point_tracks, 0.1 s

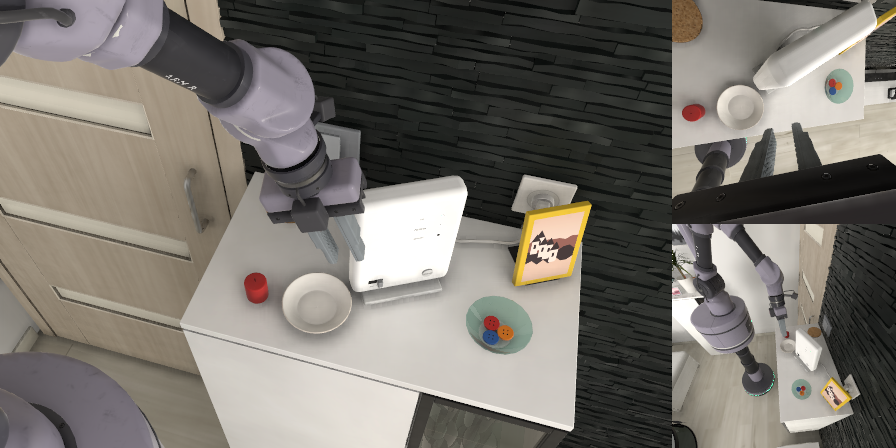R 11 33 784, 31 59 75, 95 -11 -30, 24. Camera 1988, 0 -62 -79
0: (312.2, 189.5, 0.695)
1: (327.3, 250.5, 0.791)
2: (360.2, 247.2, 0.777)

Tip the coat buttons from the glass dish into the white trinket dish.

0: (342.1, 215.7, 0.717)
1: (361.1, 270.6, 0.813)
2: (392.9, 265.0, 0.798)
